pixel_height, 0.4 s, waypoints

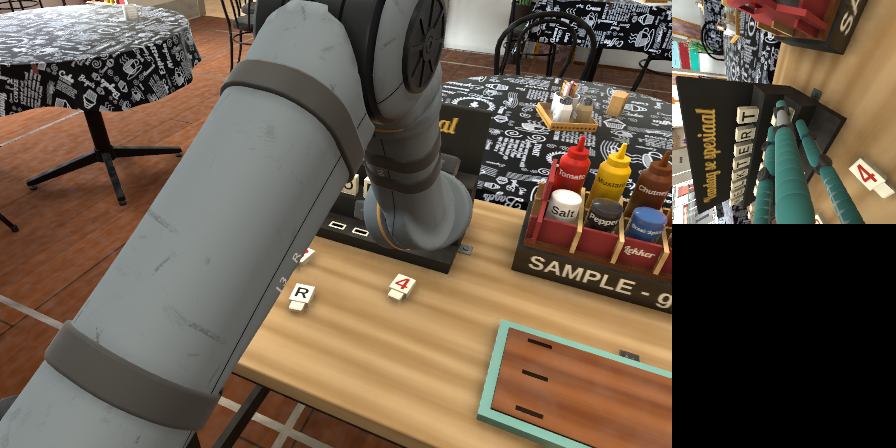R 179 419 627, 35 51 78, 65 47 -60, 40. Base. Camera 511, 0 58 81, 100 -1 0

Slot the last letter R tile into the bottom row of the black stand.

R415214109458510518505 B500500500
